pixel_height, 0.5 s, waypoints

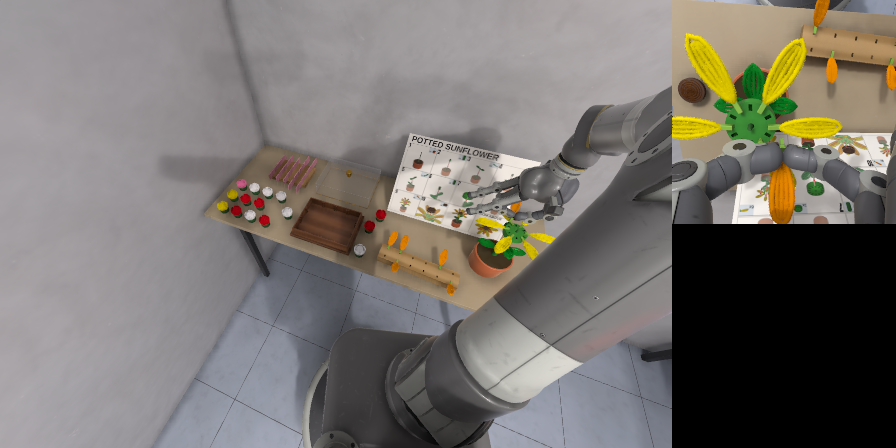R 487 563 433, -7 100 3, -92 -8 37, 0, tips 0 -13 158, 30 111 168, 0 9 160, -30 115 166. Base. Camera 811, 0 81 59, 100 0 0

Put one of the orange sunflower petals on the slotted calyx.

R521218229500499500500t500502499i500506495m500498498r500502498 B500500500
